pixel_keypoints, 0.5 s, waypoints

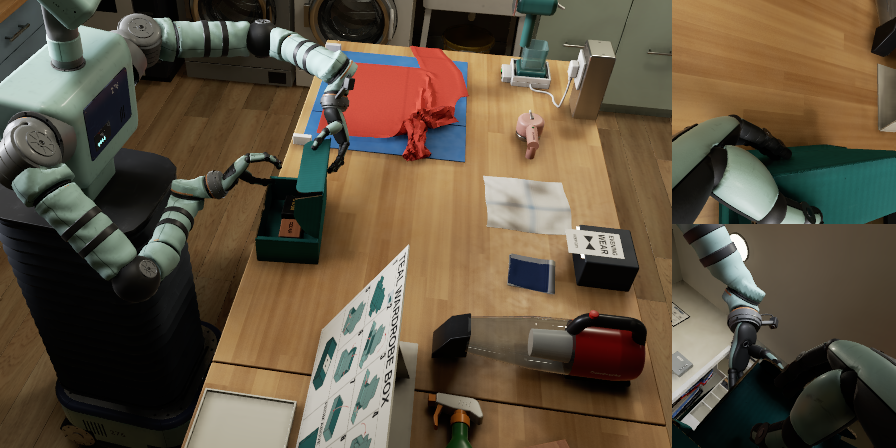R -142 -117 1537, 95 16 29, 31 -73 -61, 38, tips 13 14 105, 17 65 105, 4 63 106. L -28 -150 1503, -52 75 -41, -53 -66 -53, 55, tips 13 -8 106, 17 -72 107, 5 -80 106. Base. Camera 1966, 2 -74 -67

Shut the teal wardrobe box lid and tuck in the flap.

R367432524415463520420445528t500511499i500488499m500492499 L516343496478382502495415499t500496500i500498499m499503499 B500500500
